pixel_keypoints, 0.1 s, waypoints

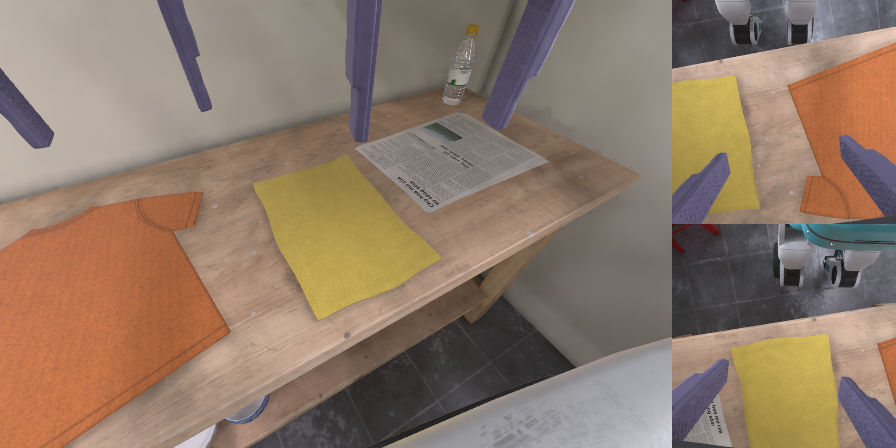R 82 -92 242, -1 68 73, -98 13 -14, 116. L -182 -98 241, 3 68 74, -89 35 -29, 116. Base. Head -18 48. Camera 593, 0 -67 -74

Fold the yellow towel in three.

R641132667656374578526374627 L223125620244413565389340587 B500500500 E502502
